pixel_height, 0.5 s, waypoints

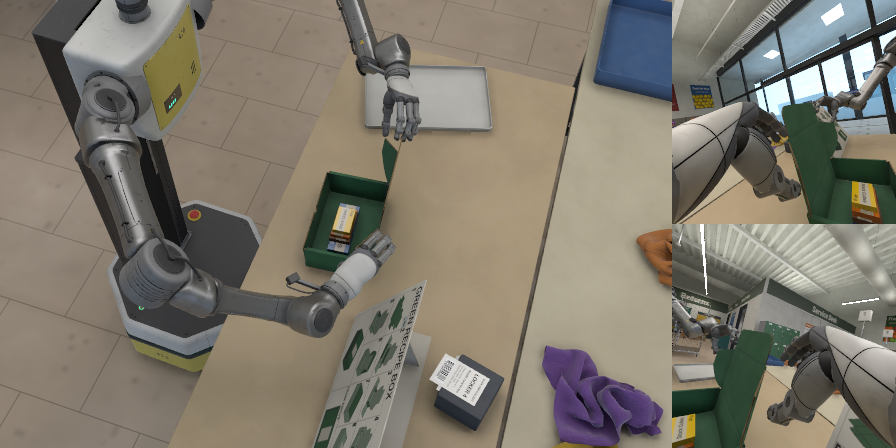R 81 1475 901, 28 64 72, 67 -67 33, 71, tips 12 7 134, 25 94 135, 7 95 135, -12 95 132. L 153 1486 1255, -18 67 -72, -39 63 67, 72, tips 11 -7 134, 25 -95 136, 7 -95 135, -11 -95 131. Base. Camera 1713, 1 83 55, 100 -1 0

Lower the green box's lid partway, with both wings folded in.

R370259205538500523500t500500500i500500500m500500500r500500500 L404136205474493537501t500501500i500500500m500500500r500500500 B500500500
